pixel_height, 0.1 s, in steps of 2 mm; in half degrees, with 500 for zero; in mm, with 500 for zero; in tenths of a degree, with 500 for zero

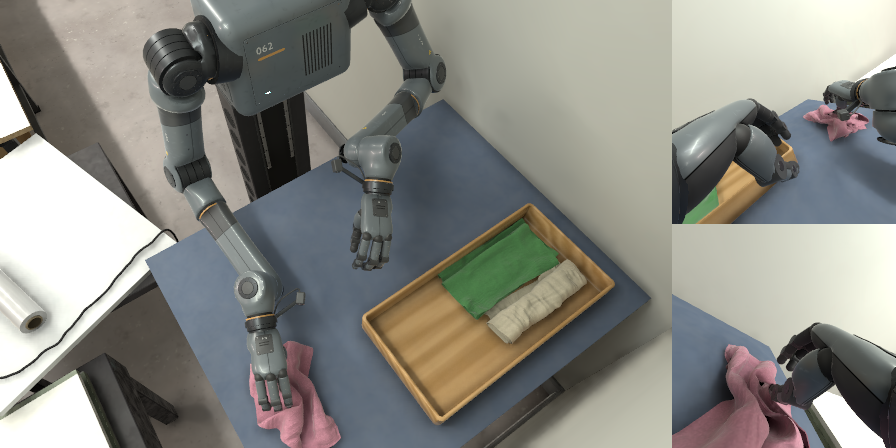R -123 1076 225, 12 82 -57, 15 -58 -80, 32, tips 17 23 124, 26 71 125, 6 71 125, -15 71 121. L 33 984 493, -29 88 -38, -21 33 92, 35, tips 17 -21 123, 26 -73 125, 6 -73 125, -15 -73 121. Base. Camera 1938, -1 87 50, 100 1 0

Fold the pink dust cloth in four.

R283395428500500500499t500499500i500500500m500500500r500500500 L357254477t500500500i500500500m500500500r500500500 B500500500
